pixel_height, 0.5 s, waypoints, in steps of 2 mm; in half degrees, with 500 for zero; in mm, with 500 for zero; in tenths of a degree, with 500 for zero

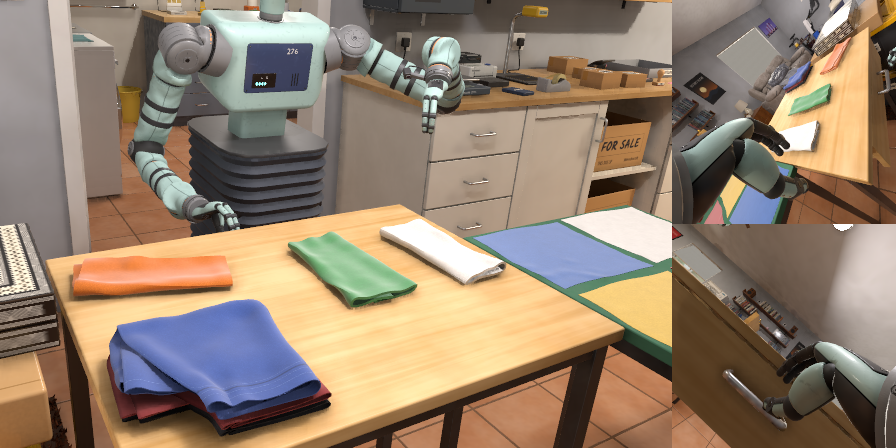R -195 557 1289, 55 58 -60, 35 -81 -46, 31, tips 13 18 104, 18 61 105, 3 61 105. L 228 327 1438, -3 98 -21, 15 21 97, 43, tips 12 -12 105, 18 -67 105, 4 -67 105. Base. Camera 1311, 2 37 93, 100 -6 0

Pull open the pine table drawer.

R233244368496507492499t500499500i500500500m500499500 L426127492500500500501t500500500i500500500m500500500 B500500500
